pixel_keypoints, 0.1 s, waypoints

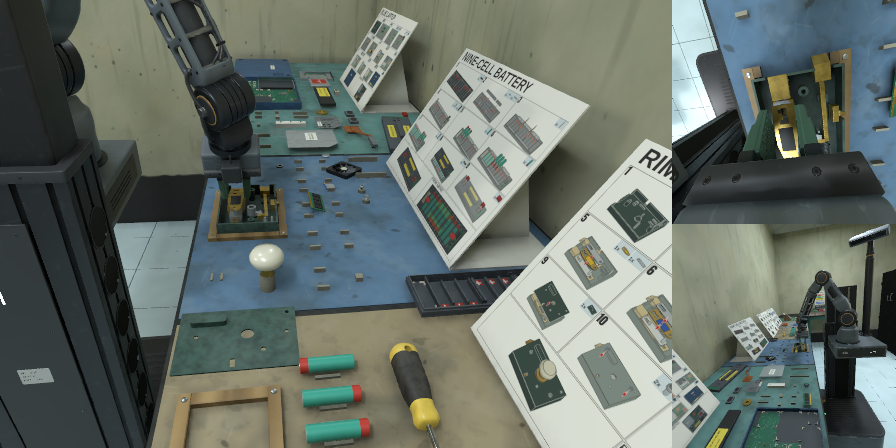R -185 -68 833, -8 64 77, 99 -5 15, 28. Base. Camera 1225, 4 -86 -51

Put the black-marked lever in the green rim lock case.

R393375506390451506411449504 B501500500
